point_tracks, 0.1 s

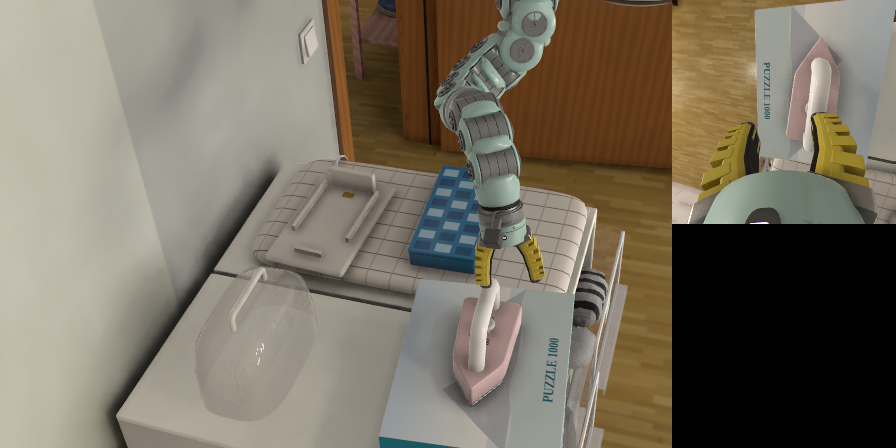R 271 80 1527, 20 91 37, -97 13 20, 54. Camera 1329, -10 -76 -64
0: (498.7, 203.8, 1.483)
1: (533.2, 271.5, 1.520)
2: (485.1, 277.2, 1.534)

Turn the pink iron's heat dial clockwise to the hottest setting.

0: (491.7, 213.7, 1.472)
1: (520.4, 277.5, 1.527)
2: (473.3, 281.7, 1.536)
